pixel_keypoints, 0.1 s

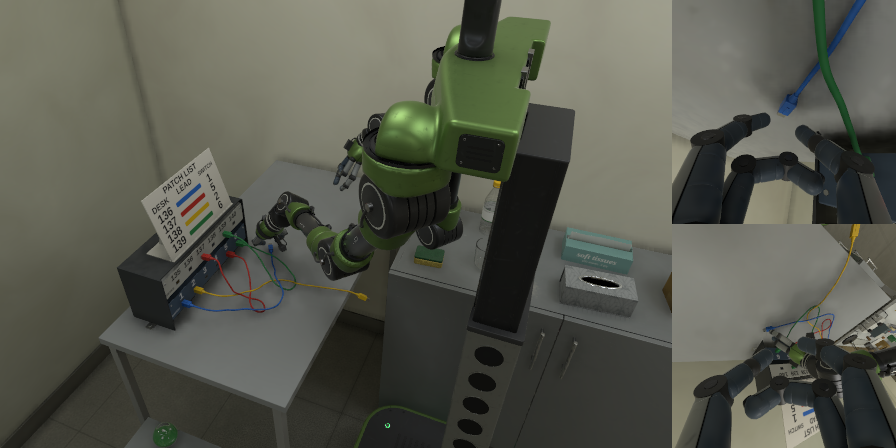R 9 -131 1609, -52 83 21, 23 37 -90, 4, tips 0 -21 146, 12 23 146, -12 -22 97. L -221 51 1678, -15 32 93, -87 42 -28, 5, tips 0 21 146, 12 -23 146, -12 22 97. Base. Camera 1998, 0 -80 -60

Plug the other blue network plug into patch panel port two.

R522388500501436497503438503t500499500i500500500m500500500 L433507504431526505435523503t500500500i500500500m500500501 B500500500
